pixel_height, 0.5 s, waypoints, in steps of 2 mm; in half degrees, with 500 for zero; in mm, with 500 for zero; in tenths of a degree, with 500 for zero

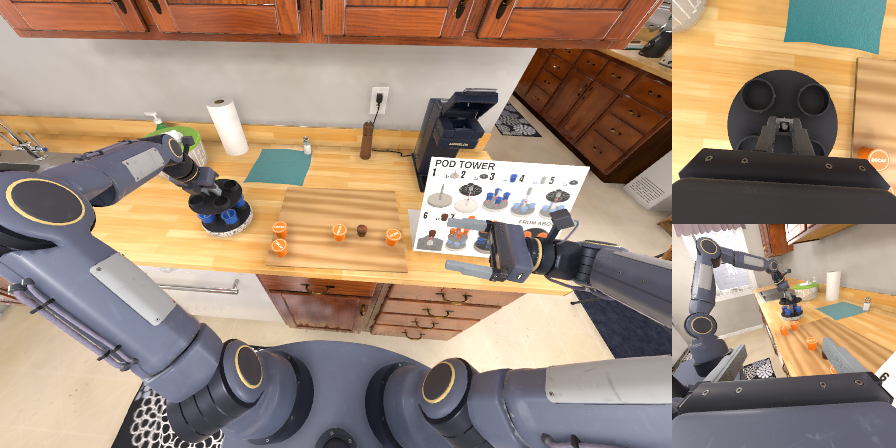R 244 385 266, -93 18 33, 35 7 93, 110. L -401 498 546, 2 92 40, 100 0 -6, 21. Base. Camera 1548, 0 77 63, 100 0 0

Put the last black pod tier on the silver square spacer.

R452241581500500500500 L213192522500500500529
